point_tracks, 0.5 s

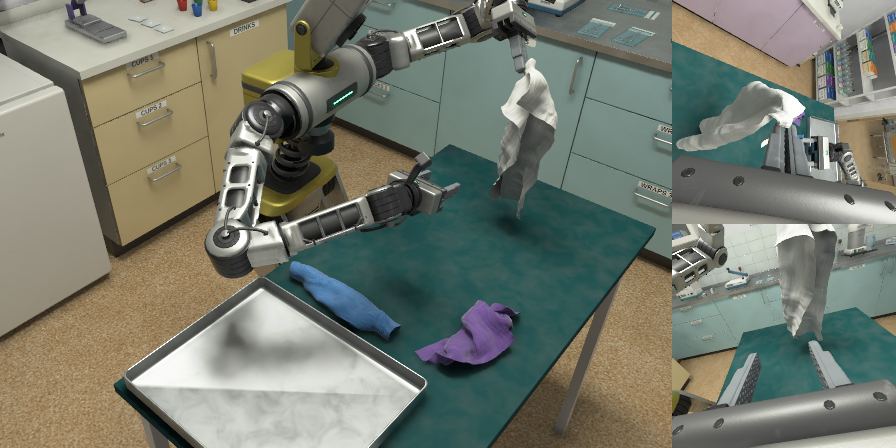R 217 -87 1381, 62 -25 74, 76 41 -50, 61. L 385 -328 1377, 10 97 -20, -65 -9 -76, 3. Base. Camera 1003, 1 -79 -62
0: (407.8, 193.6, 1.292)
1: (422.8, 174.1, 1.402)
2: (455.6, 188.7, 1.361)
10: (511.5, 12.3, 1.400)
11: (518.1, 63.6, 1.368)
12: (522.8, 66.5, 1.385)
base: (0.000, 0.000, 0.000)

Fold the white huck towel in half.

0: (407.8, 193.8, 1.292)
1: (422.9, 174.3, 1.402)
2: (455.7, 188.9, 1.361)
10: (515.3, -10.0, 1.372)
11: (522.1, 41.7, 1.340)
12: (527.0, 45.0, 1.357)
